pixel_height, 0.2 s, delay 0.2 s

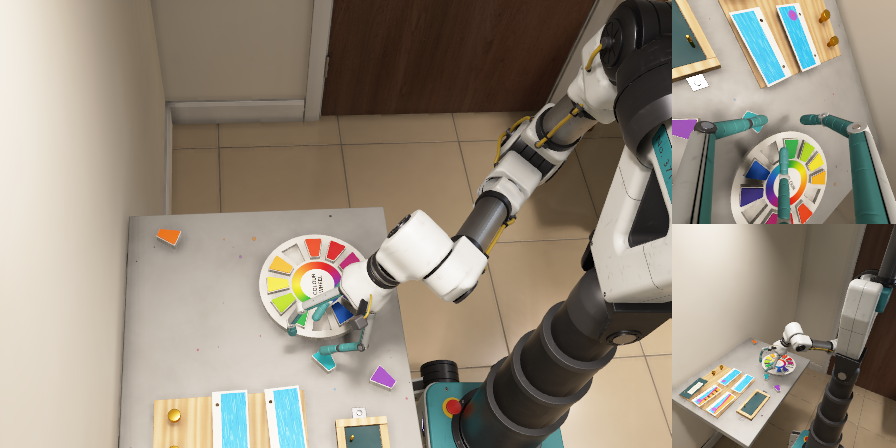R 67 1183 534, -46 88 -10, -61 -24 75, 57, tips 0 -35 199, 30 17 199, -31 18 199. Base. Camera 1251, 8 84 53, 100 -9 0

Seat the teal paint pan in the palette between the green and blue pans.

R320355045504455491501t500500500i500500500m500500499 B500500500
